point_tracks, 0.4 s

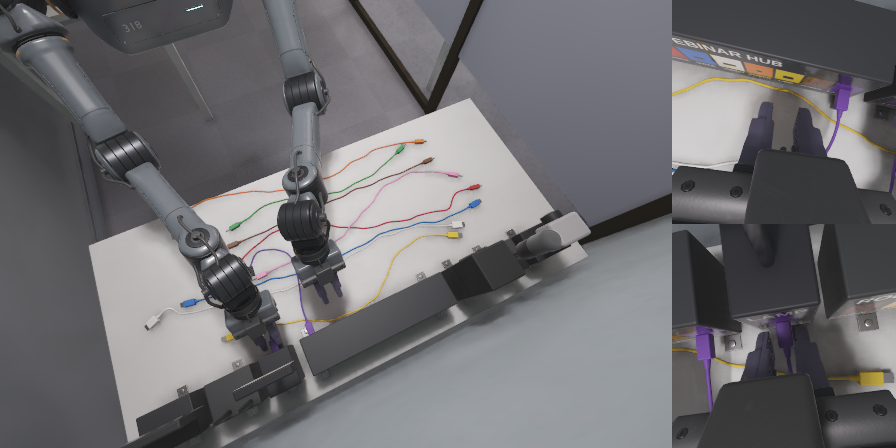R -145 255 678, 24 76 60, -90 40 -15, 23. L -12 152 680, 25 76 60, -89 42 -17, 23. Base. Camera 794, 2 -34 -94
0: (246.6, 306.1, 0.605)
1: (278.1, 334.3, 0.681)
2: (260.0, 343.2, 0.674)
10: (313.9, 253.8, 0.608)
11: (321.1, 296.4, 0.676)
12: (338.3, 287.6, 0.684)
base: (0.000, 0.000, 0.000)

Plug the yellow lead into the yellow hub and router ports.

0: (233.3, 294.1, 0.597)
1: (261.5, 330.4, 0.666)
2: (236.0, 335.2, 0.662)
10: (330.3, 246.8, 0.623)
11: (342.9, 288.9, 0.688)
12: (358.6, 275.7, 0.699)
